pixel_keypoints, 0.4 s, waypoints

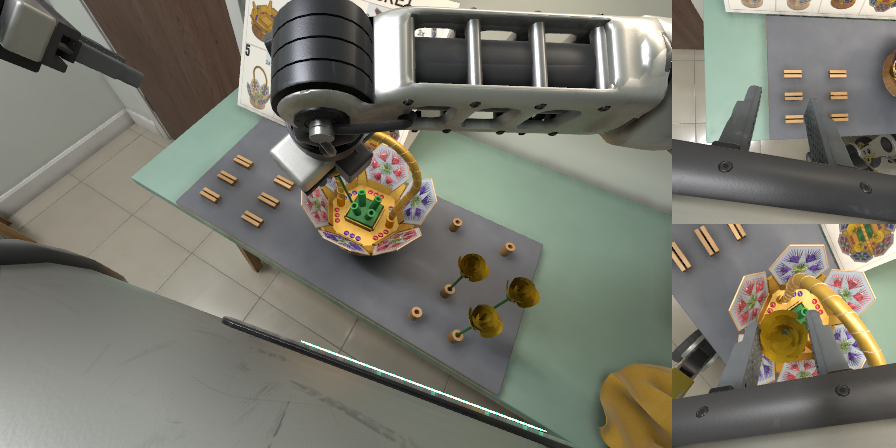R -4 -77 394, 2 8 100, 72 -69 4, 39. L -286 -208 402, 40 5 92, 72 60 -35, 40. Base. Head 19 60. Camera 503, 0 -50 -87

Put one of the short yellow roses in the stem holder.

R495363521485433515511397514 L158171500 B500500500 E500499
